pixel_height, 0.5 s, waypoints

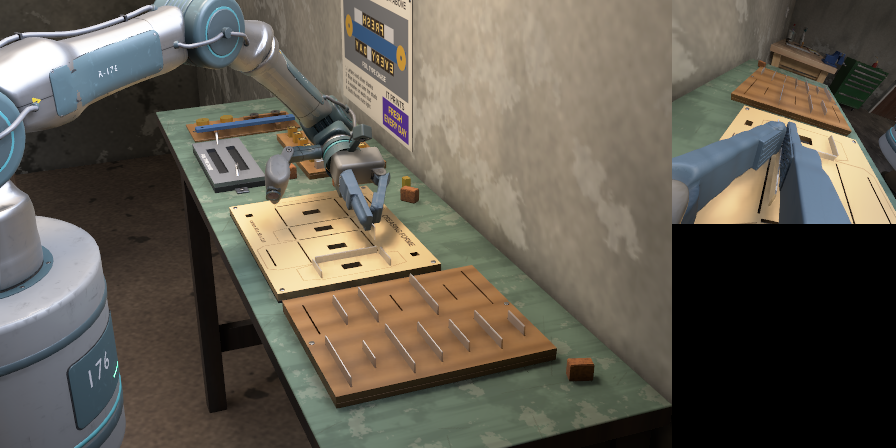R 34 604 1324, 27 34 -90, -95 -3 -30, 1. Base. Camera 651, -1 42 91, 100 3 0

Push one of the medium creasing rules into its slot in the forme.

R370223036500499499499
